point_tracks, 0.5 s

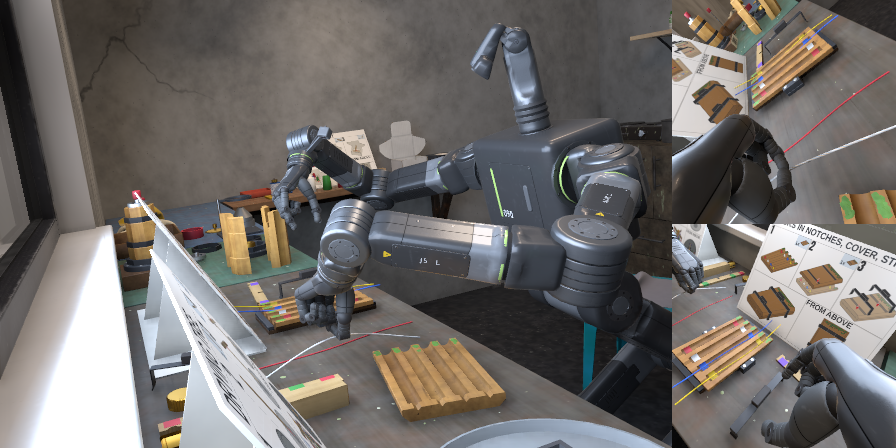R -70 -7 1376, 38 91 -15, -74 21 -64, 35, tips 15 12 124, 15 81 125, 6 43 74, -10 40 66, -21 39 59. L 1 182 958, 7 97 22, 44 17 -88, 0, tips 17 -40 107, 19 -51 108, 7 -43 66, -10 -40 59, -21 -40 54. Base. Camera 390, -12 -98 -18
0: (284.2, 172.2, 1.394)
1: (313.2, 217.4, 1.394)
2: (294.4, 222.3, 1.359)
3: (0.015, 0.012, 0.124)
4: (0.015, 0.081, 0.125)
5: (0.006, 0.043, 0.074)
6: (-0.010, 0.040, 0.066)
7: (-0.021, 0.039, 0.059)
10: (329.8, 265.3, 0.932)
11: (338.4, 340.2, 0.950)
12: (332.8, 336.0, 0.967)
13: (0.017, -0.040, 0.107)
14: (0.019, -0.051, 0.108)
15: (0.007, -0.043, 0.066)
16: (-0.010, -0.040, 0.059)
17: (-0.021, -0.040, 0.054)
base: (0.000, 0.000, 0.000)

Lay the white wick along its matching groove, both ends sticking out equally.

0: (284.2, 172.3, 1.394)
1: (313.2, 217.4, 1.394)
2: (294.3, 222.4, 1.359)
3: (0.015, 0.012, 0.125)
5: (0.006, 0.043, 0.075)
6: (-0.010, 0.040, 0.067)
7: (-0.021, 0.039, 0.060)
10: (339.3, 211.9, 0.975)
11: (342.8, 285.6, 0.987)
12: (337.2, 282.7, 1.004)
13: (0.018, -0.045, 0.104)
14: (0.020, -0.046, 0.106)
15: (0.007, -0.044, 0.064)
16: (-0.010, -0.042, 0.057)
17: (-0.021, -0.041, 0.052)
